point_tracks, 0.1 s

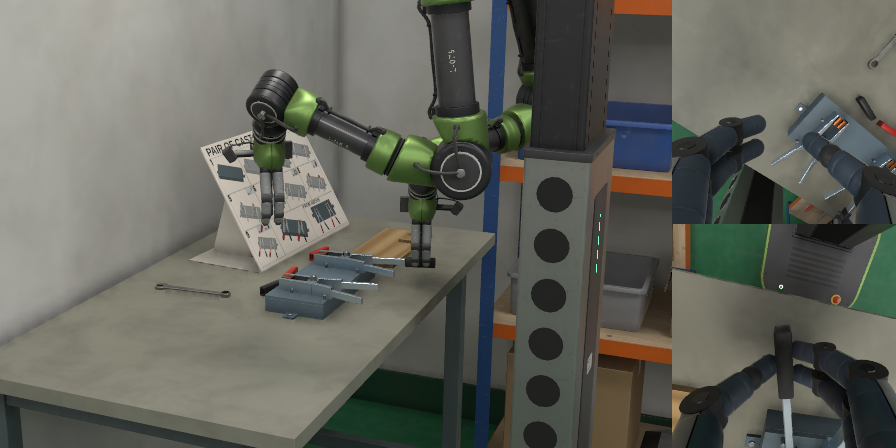R 179 73 2242, -1 97 26, -10 25 -96, 8, tips 0 -13 145, 12 13 145, -12 12 146. L -121 -21 1951, 0 96 28, -17 -27 95, 32, tips 0 25 145, 12 -24 147, -12 -24 147. Base. Camera 1549, 0 -96 -28
0: (421.3, 202.2, 2.211)
1: (419.9, 255.6, 2.255)
2: (419.7, 259.4, 2.228)
3: (0.000, -0.013, 0.145)
4: (0.012, 0.013, 0.145)
5: (-0.012, 0.012, 0.146)
10: (268.0, 147.6, 1.918)
11: (267.5, 208.0, 1.976)
12: (270.7, 215.4, 1.927)
13: (0.000, 0.025, 0.145)
14: (0.012, -0.024, 0.147)
15: (-0.012, -0.024, 0.147)
base: (0.000, 0.000, 0.000)

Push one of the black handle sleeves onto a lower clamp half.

0: (420.1, 202.4, 2.211)
1: (418.6, 256.3, 2.251)
2: (418.5, 259.0, 2.232)
3: (0.000, 0.005, 0.137)
4: (0.012, -0.002, 0.138)
5: (-0.012, -0.005, 0.139)
10: (267.9, 147.6, 1.918)
11: (267.5, 208.0, 1.976)
12: (270.7, 215.5, 1.927)
